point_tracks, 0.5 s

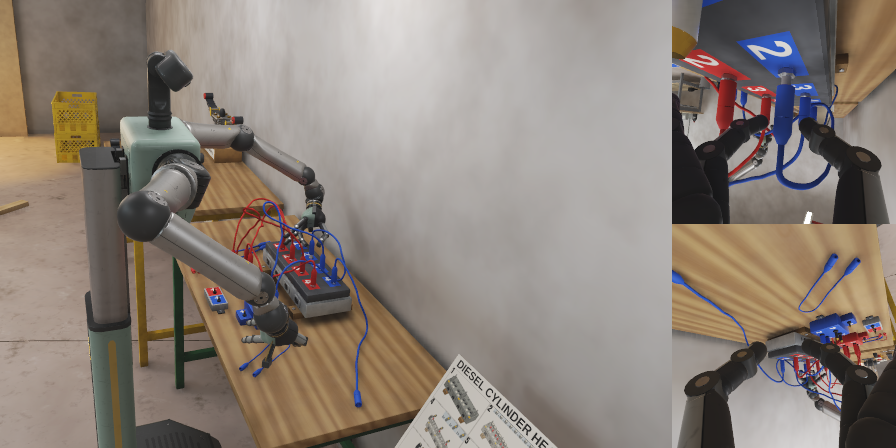R -131 302 1465, 6 42 90, -97 -17 15, 34, tips 0 -26 144, 23 102 129, 0 25 146, -23 103 129. L -87 69 2076, -2 83 -56, 100 7 7, 30, tips 0 24 145, 23 -97 134, 0 -23 147, -23 -99 133. Base. Camera 1026, 9 -92 -38
0: (277.4, 327.7, 1.357)
1: (294.7, 341.7, 1.461)
2: (274.7, 337.4, 1.469)
3: (0.000, -0.026, 0.144)
4: (0.023, 0.102, 0.129)
5: (0.000, 0.025, 0.146)
6: (-0.023, 0.103, 0.129)
10: (312.7, 215.0, 2.144)
11: (318.2, 242.3, 2.078)
12: (304.5, 241.4, 2.075)
13: (0.000, 0.024, 0.145)
14: (0.023, -0.097, 0.134)
15: (0.000, -0.023, 0.147)
16: (-0.023, -0.099, 0.133)
base: (0.000, 0.000, 0.000)

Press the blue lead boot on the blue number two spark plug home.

0: (277.3, 327.8, 1.356)
1: (294.6, 341.8, 1.461)
2: (274.5, 337.5, 1.469)
4: (0.023, 0.103, 0.129)
5: (0.000, 0.025, 0.147)
6: (-0.023, 0.104, 0.129)
10: (312.7, 214.2, 2.139)
11: (318.0, 242.3, 2.078)
12: (304.4, 241.4, 2.075)
13: (0.000, 0.025, 0.144)
14: (0.023, -0.103, 0.129)
16: (-0.023, -0.103, 0.130)
